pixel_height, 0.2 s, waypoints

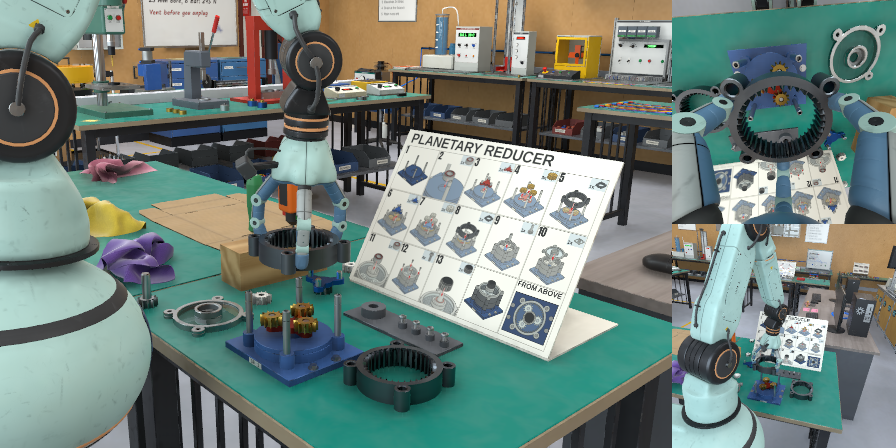R -50 291 942, -7 100 7, -9 -7 99, 104, tips 0 -63 147, 52 28 147, -51 28 147. Base. Camera 452, 0 27 96, 100 0 0

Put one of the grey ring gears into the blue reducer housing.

R292268126500490500485t500521500i468485496m531486496 B500500500
